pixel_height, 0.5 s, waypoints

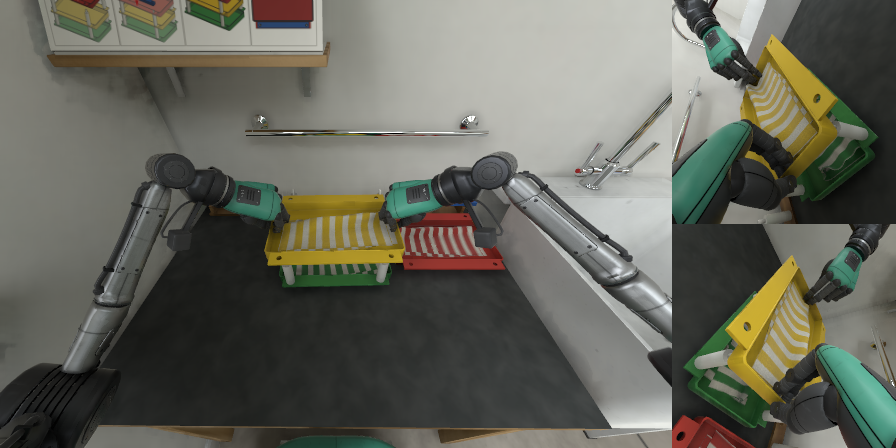R 133 356 378, -1 90 43, -100 -2 2, 0, tips 15 36 125, 26 48 125, 6 50 125, -10 43 56, -22 42 51. L -144 356 371, -1 91 42, -100 0 -3, 0, tips 16 -39 124, 23 -53 125, 7 -52 125, -10 -43 56, -22 -41 51. Base. Head 0 33. Camera 511, 0 69 73, 100 0 0

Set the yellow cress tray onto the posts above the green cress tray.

R393223155500500500500t502520493i496492497m499493496r500500500l500500500 L271225156500500500501t499485494i499503499m498510494r500500500l501501500 B506500500
